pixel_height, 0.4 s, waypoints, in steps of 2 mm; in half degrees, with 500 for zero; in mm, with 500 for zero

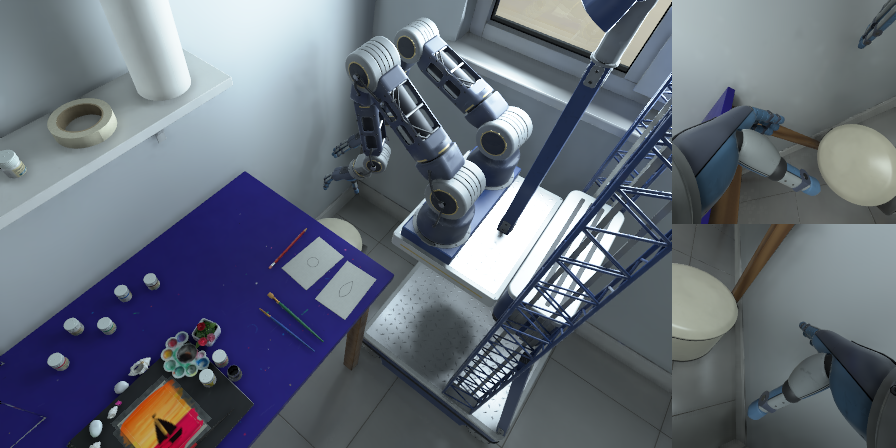R 113 1189 1186, 7 100 1, -99 7 -9, 81, tips 13 -11 103, 23 123 79, 4 129 86, -15 122 82. L 50 1097 950, 0 100 0, 94 -1 -33, 81, tips 13 11 103, 18 -89 104, 3 -89 105, -10 -90 102. Camera 1796, 2 81 59, 100 -3 0

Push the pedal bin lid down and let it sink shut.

done
